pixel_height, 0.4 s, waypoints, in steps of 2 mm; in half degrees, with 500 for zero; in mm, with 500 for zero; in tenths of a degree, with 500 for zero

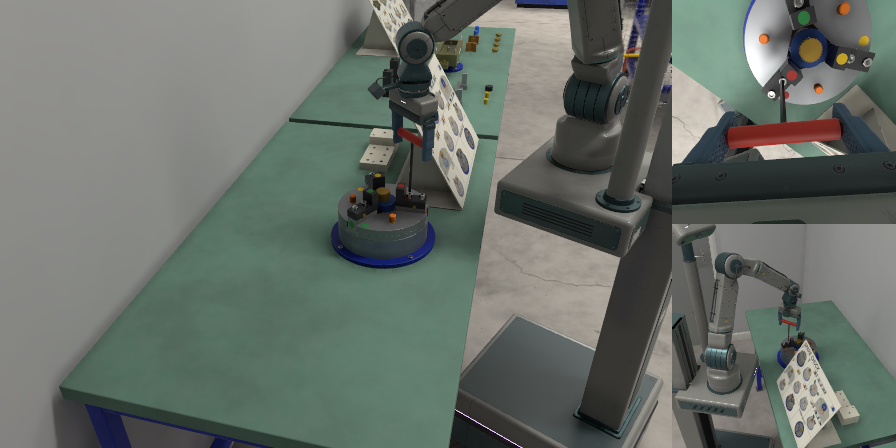R 143 590 1198, 1 100 1, -50 0 86, 95. Base. Camera 1679, -2 55 84, 100 4 0

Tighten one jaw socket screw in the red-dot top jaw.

R410145544500397500490 B500500500
